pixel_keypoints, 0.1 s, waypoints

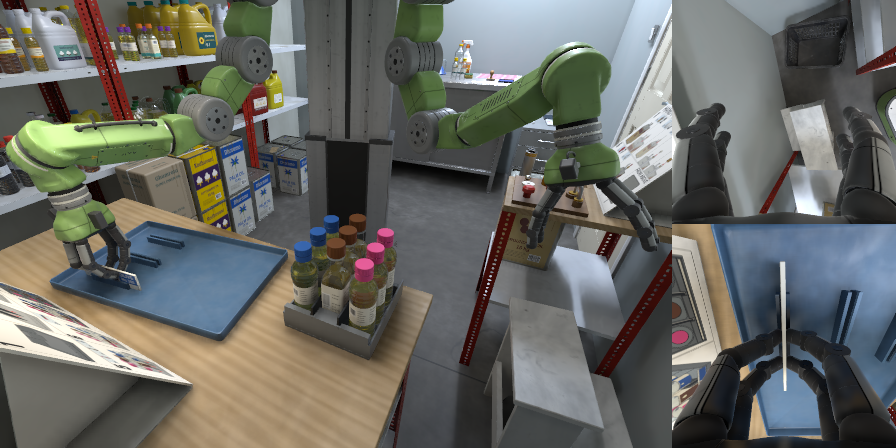R -462 93 685, 12 87 47, 34 -49 81, 0, tips 18 -6 146, 18 7 146, -18 7 146, -18 -6 146. L 400 24 533, 20 97 14, -68 3 73, 126, tips 18 74 147, 18 -74 147, -18 -74 147, -18 74 147. Base. Camera 472, -1 -86 -52

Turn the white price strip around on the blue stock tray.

R246486496270568497280559497t500522487i500469480m500467478r500533478 L741409500 B500500500
